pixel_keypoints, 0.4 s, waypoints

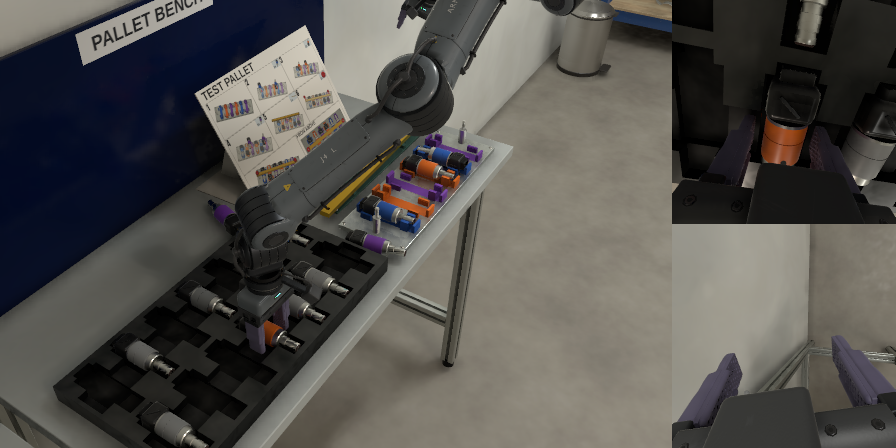R 233 -556 1972, -17 46 87, 87 48 -8, 94. L -119 195 1220, 0 78 62, 55 -52 65, 58. Base. Camera 948, 0 -78 -63

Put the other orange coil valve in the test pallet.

R591165501562198500596225500 L429588500439651490426670511 B500500500
